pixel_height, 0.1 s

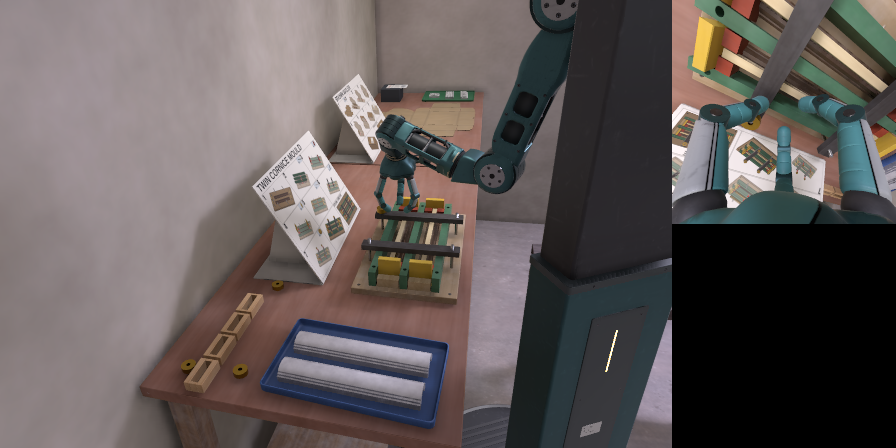R 126 587 1177, 0 100 1, -26 1 -97, 41, tips 0 -29 153, 25 14 152, -25 14 152. Base. Camera 701, -4 47 88, 100 8 0

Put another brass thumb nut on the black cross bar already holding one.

R397204114t500500500i500500500m500500500 B500500506
